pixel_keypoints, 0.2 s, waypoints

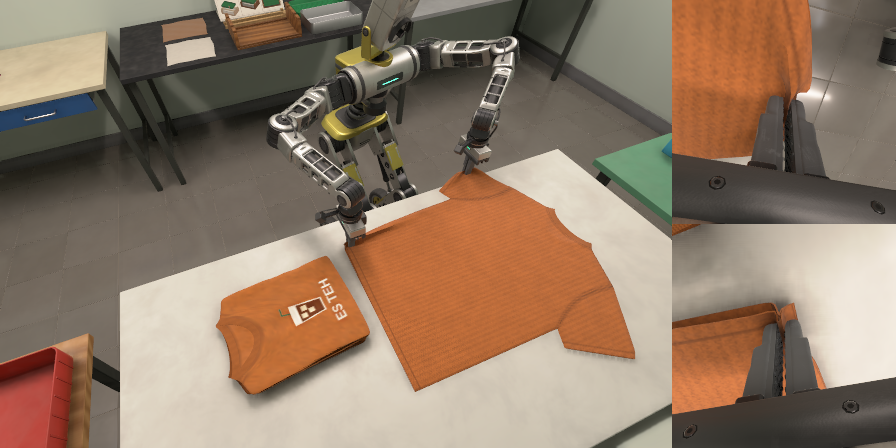R 44 53 1091, 4 63 77, -37 -71 60, 5. L 468 -193 1270, 4 63 77, -37 -71 60, 4. Base. Camera 912, -4 -63 -78

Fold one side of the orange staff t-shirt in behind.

R511480510512521512510515507 L635373508624410508628416508
